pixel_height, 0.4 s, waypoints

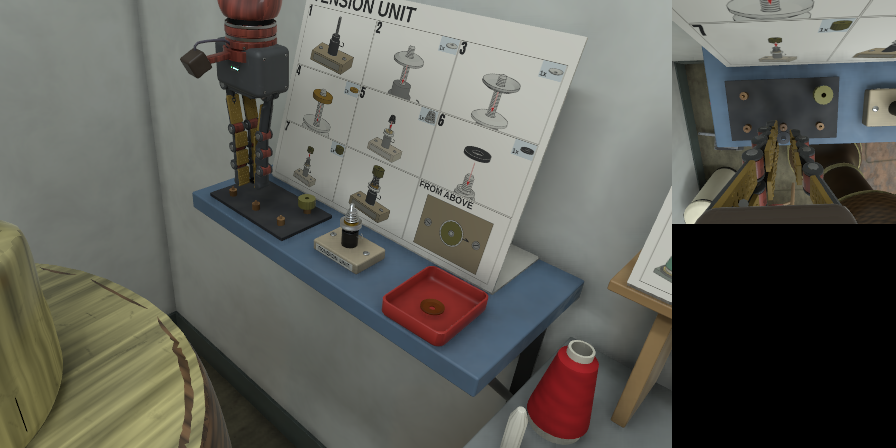R -97 343 705, 0 100 1, 71 1 -70, 15. Base. Camera 409, 2 51 86, 100 -5 0

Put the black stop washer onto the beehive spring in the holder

R288152113500500500496 B500500500
